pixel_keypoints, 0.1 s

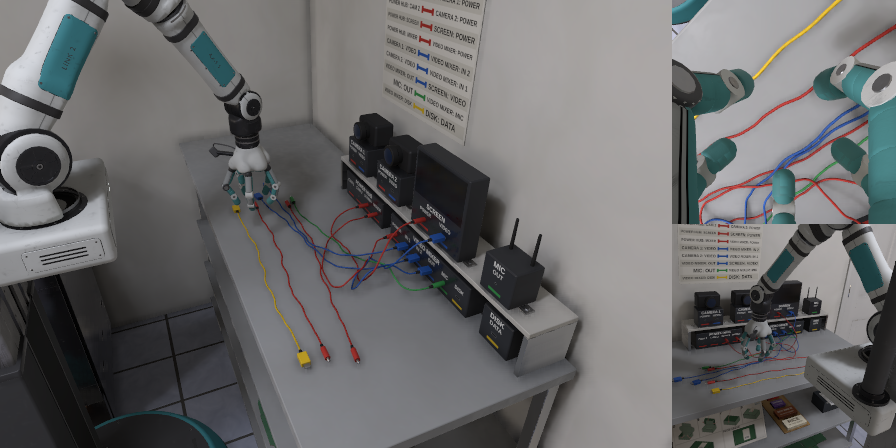R -216 -72 1283, 1 84 54, 94 -19 28, 72, tips 0 -44 147, 42 -14 147, 26 35 147, -26 35 146, -42 -14 147. Base. Camera 755, 0 -85 -53

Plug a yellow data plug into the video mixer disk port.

R407390521392454526430449515t500500500i500500500m501500500r500501500l500500500 B500500500
